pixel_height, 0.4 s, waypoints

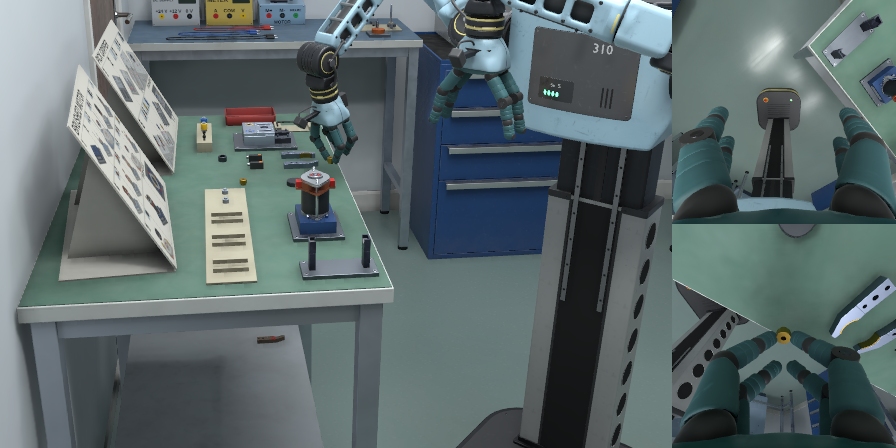R 12 606 1801, 19 96 18, -69 0 73, 12, tips 19 -14 131, 19 14 131, -19 10 130, -19 -10 130. L 228 384 1310, 0 100 0, -80 0 60, 112, tips 19 66 131, 19 -66 131, -19 -66 131, -19 66 131. Base. Camera 657, 1 40 92, 100 -2 0

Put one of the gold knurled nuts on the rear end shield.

R334144075500484500488t500503499i500495498m500500500r500500500 B500500500
